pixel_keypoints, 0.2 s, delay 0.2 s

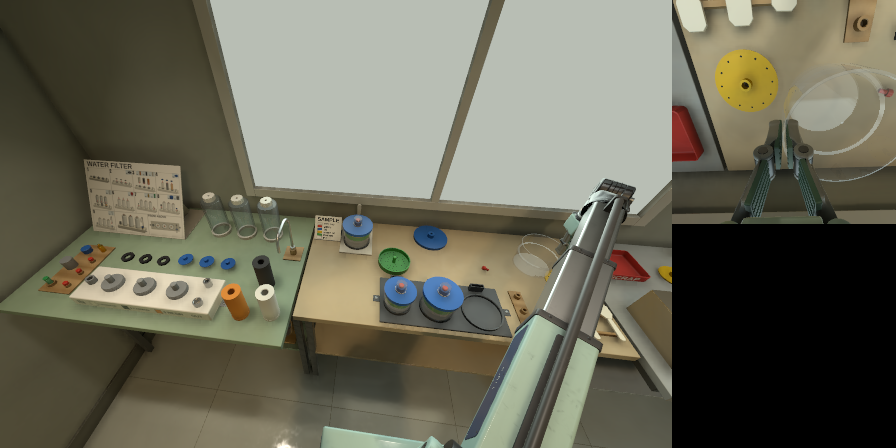R 751 86 877, 1 74 67, -99 -8 10, 4. Base. Camera 801, 0 -74 -67

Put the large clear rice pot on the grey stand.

R730521440710562446706561445 B500500500
